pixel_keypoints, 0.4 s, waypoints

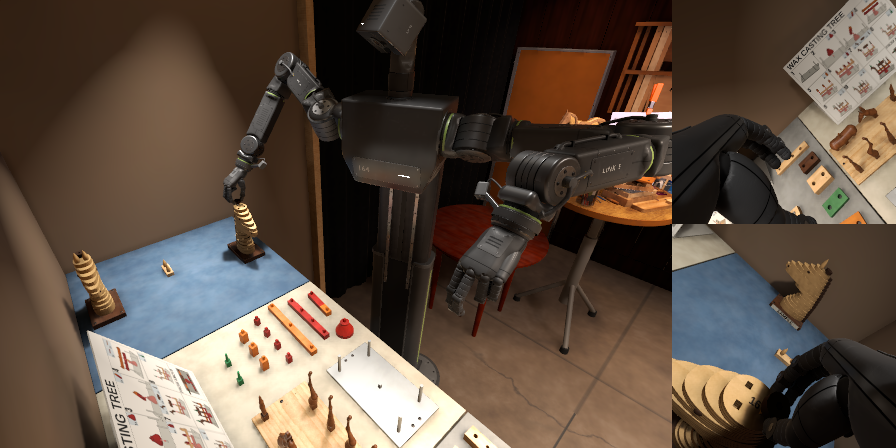R -361 -88 1268, 3 86 51, -79 34 -52, 17, tips 11 26 104, 20 56 105, 5 55 104, -8 35 48, -18 35 43. L 205 112 530, 2 86 51, 80 -32 51, 53, tips 12 -7 105, 20 -72 105, 5 -72 105, -8 -33 55, -18 -33 50. Base. Camera 789, -2 -86 -51

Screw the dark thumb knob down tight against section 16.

R395417499407459502396466495t500497500i500503500m500503500r500499501l500499501 L647508499644594497618622501t500500500i500500500m500500500r500500500l500500499 B500500500
